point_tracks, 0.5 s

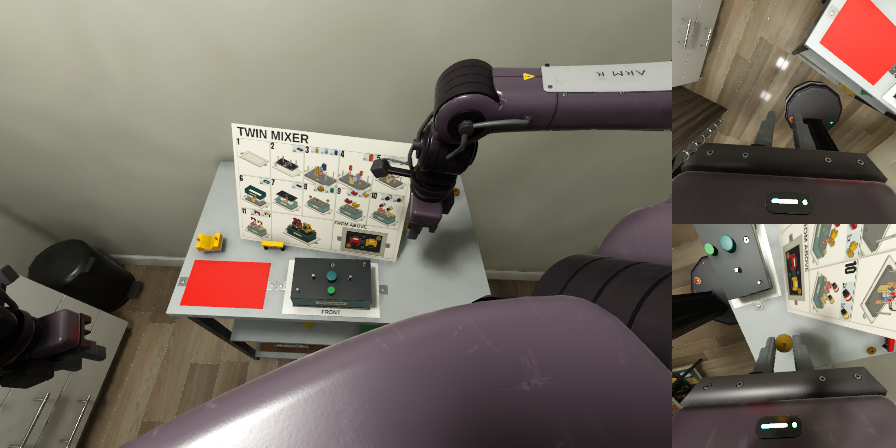R 156 6 585, 0 54 84, 20 -82 53, 24. L -392 210 452, 0 55 84, 91 -35 23, 24. Base. Head -24 57. Camera 686, 0 -54 -84
0: (427.8, 187.8, 0.484)
1: (411.3, 235.2, 0.573)
2: (412.6, 217.4, 0.596)
10: (13.3, 341.6, 0.352)
11: (100.1, 350.8, 0.457)
12: (68.7, 363.6, 0.447)
base: (0.000, 0.000, 0.000)
head: (-0.419, 0.994)

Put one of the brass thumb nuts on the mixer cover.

0: (410.3, 196.3, 0.486)
1: (396.4, 237.3, 0.581)
2: (397.1, 228.9, 0.592)
10: (13.5, 341.5, 0.352)
11: (100.3, 350.7, 0.457)
12: (68.9, 363.5, 0.447)
head: (-0.415, 0.994)
